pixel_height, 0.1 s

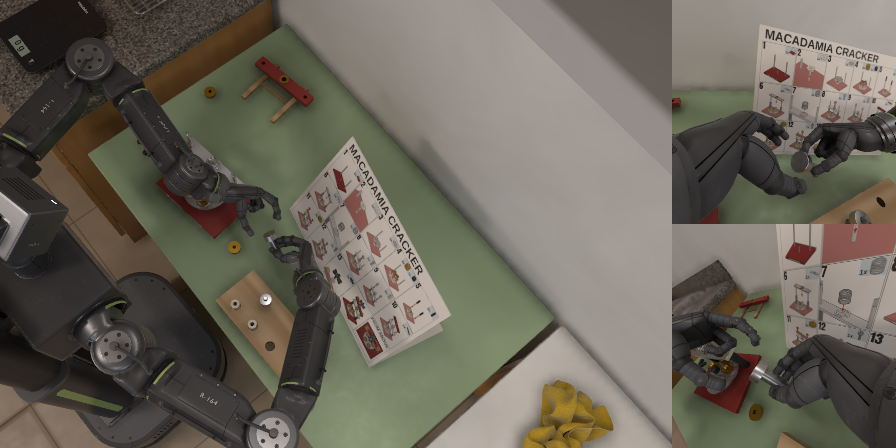R -65 1440 441, -80 47 37, 56 37 74, 11, tips 13 26 105, 20 50 105, 5 49 105, -8 35 47, -18 35 43. L -96 1400 483, 40 64 -65, -78 -14 -61, 55, tips 12 -5 105, 20 -73 106, 5 -73 105, -8 -33 55, -18 -33 50. Base. Camera 1550, 4 94 33, 100 -4 0

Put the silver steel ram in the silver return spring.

R277246111500500500489t502517494i499492497m499491496r500500500l500500500 L263222150500500500498t500498500i500502500m500502500r500500500l500500499 B500500500
